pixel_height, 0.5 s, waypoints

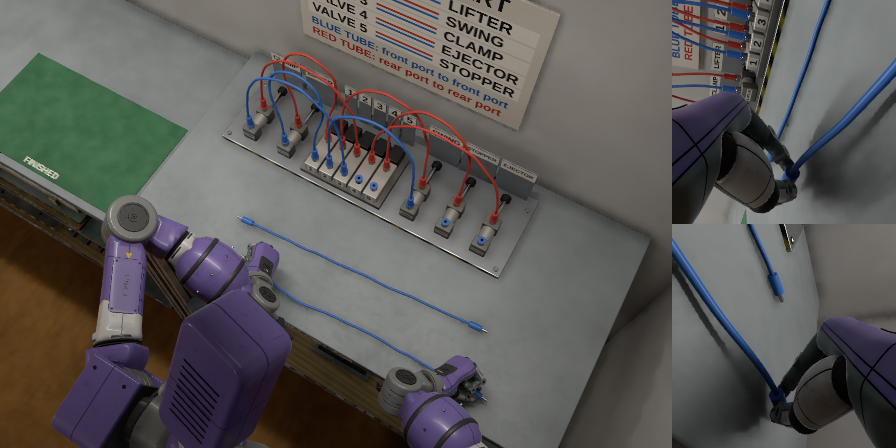R 239 1456 320, 57 76 -31, 56 -8 82, 0, tips 12 37 124, 15 59 127, 6 43 68, -10 40 61. L -235 1454 614, -53 76 37, -49 7 -87, 0, tips 12 -37 124, 19 -58 126, 6 -43 69, -10 -41 61. Base. Camera 1482, -3 90 44, 100 3 0

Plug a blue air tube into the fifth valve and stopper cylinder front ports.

R474385068520519526500t503513496i503484494m500500495r500501496 L248254070486479470500t505489497i498512496m501500495r500499496 B500500500
